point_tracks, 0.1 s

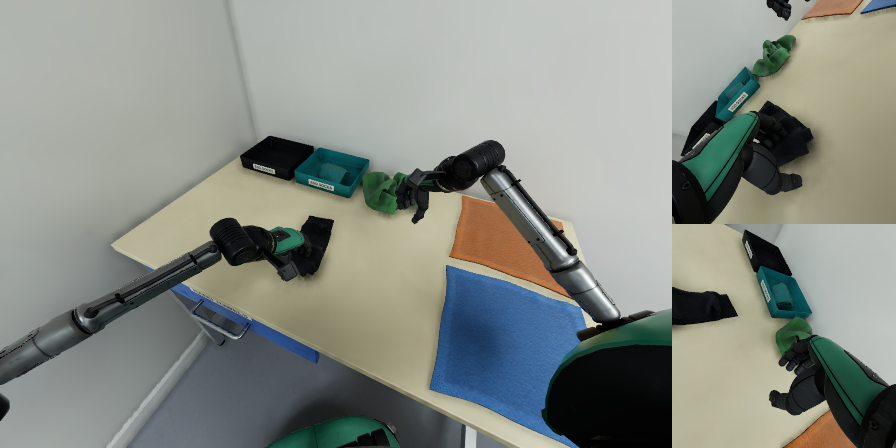R 183 -32 605, -2 71 70, -34 -66 67, 41, tips 15 19 124, 21 75 126, 4 75 125, -13 75 122, -27 77 109. L -101 98 599, -1 66 75, -55 62 -55, 64, tips 15 -7 125, 21 -87 126, 4 -87 126, -13 -83 123, -28 -83 111. Base. Head -15 40. Camera 1331, 2 -71 -71
0: (421.1, 168.5, 0.521)
1: (414.8, 218.2, 0.585)
2: (401.8, 202.9, 0.625)
3: (0.015, 0.019, 0.124)
4: (0.021, 0.075, 0.126)
5: (0.004, 0.075, 0.125)
6: (-0.013, 0.075, 0.122)
7: (-0.027, 0.077, 0.109)
10: (287.4, 232.1, 0.509)
11: (282.7, 275.3, 0.576)
12: (304.7, 250.9, 0.623)
13: (0.015, -0.007, 0.125)
14: (0.021, -0.087, 0.126)
15: (0.004, -0.087, 0.126)
16: (-0.013, -0.083, 0.123)
17: (-0.028, -0.083, 0.111)
base: (0.000, 0.000, 0.000)
head: (-0.263, 0.696)

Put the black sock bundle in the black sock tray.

0: (421.0, 168.4, 0.521)
1: (414.8, 218.1, 0.585)
2: (401.7, 202.9, 0.625)
5: (0.004, 0.075, 0.126)
6: (-0.013, 0.074, 0.122)
7: (-0.028, 0.077, 0.109)
10: (287.4, 232.0, 0.509)
11: (281.6, 276.3, 0.574)
12: (305.6, 249.8, 0.625)
13: (0.015, -0.003, 0.124)
14: (0.021, -0.090, 0.126)
15: (0.004, -0.090, 0.125)
16: (-0.012, -0.090, 0.122)
17: (-0.028, -0.092, 0.109)
